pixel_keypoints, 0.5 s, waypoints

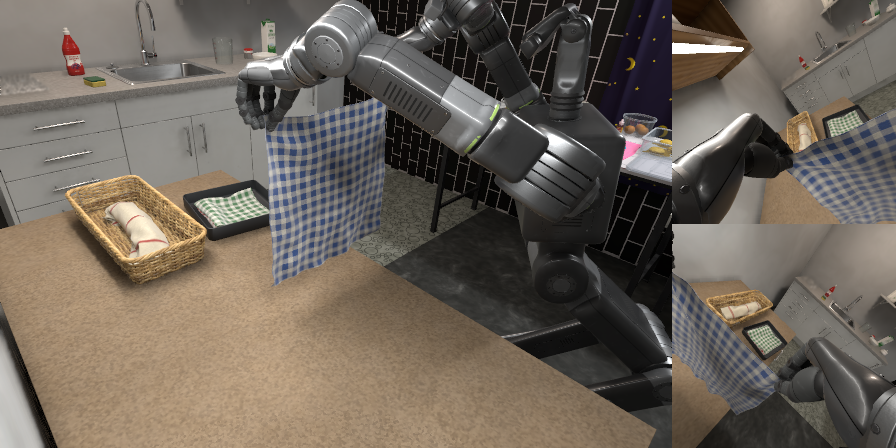R 103 -262 875, -15 86 48, -85 -36 39, 0, tips 14 39 125, 21 49 125, 4 47 126, -13 47 122, -28 49 110. L -110 -171 703, -27 65 71, 70 64 -32, 0, tips 12 -39 125, 20 -50 126, 4 -48 126, -13 -47 122, -28 -49 109. Base. Camera 603, 4 -87 -50

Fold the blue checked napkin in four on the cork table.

R562211500t503518494i499489497m500496498r500500500l500500500 L446240500t504481493i499511496m500505498r500500500l500500500 B500500500
